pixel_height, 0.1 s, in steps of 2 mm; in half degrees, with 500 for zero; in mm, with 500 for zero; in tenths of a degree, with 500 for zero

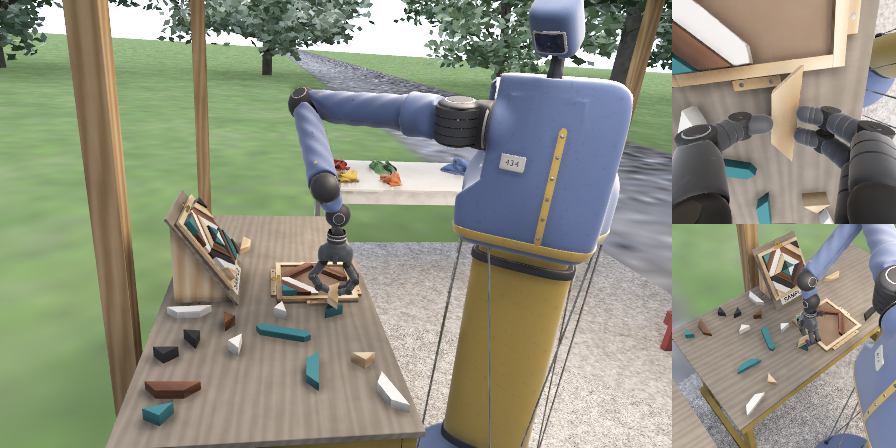R 38 746 1354, 1 100 0, 100 -1 -4, 25, tips 0 -25 159, 15 23 160, -15 23 160. Base. Camera 1659, 2 35 94, 100 -6 0

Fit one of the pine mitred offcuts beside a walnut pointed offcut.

R323283457500514500485t500508496i500493497m500493497 B500500500
